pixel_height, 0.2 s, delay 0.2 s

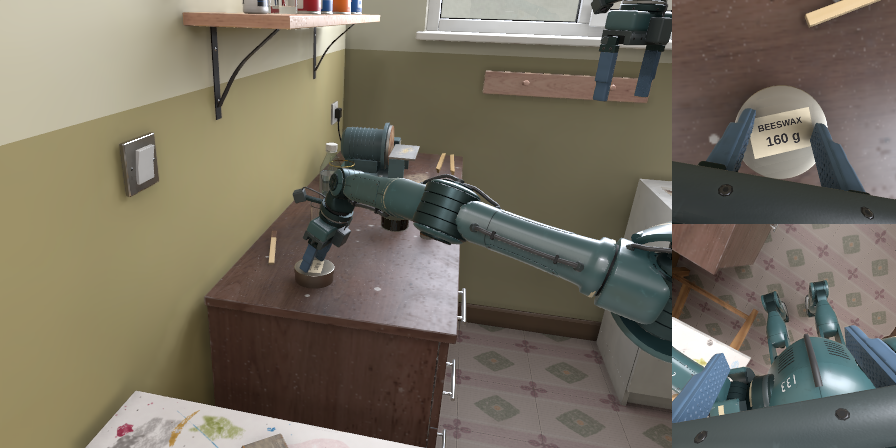R 474 110 866, 0 100 0, 84 0 54, 110. L -36 513 1028, -33 92 20, 50 0 86, 54. Camera 560, 1 38 92, 100 -3 0

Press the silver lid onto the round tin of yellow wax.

R620090451500500500500 L311243089501500503500
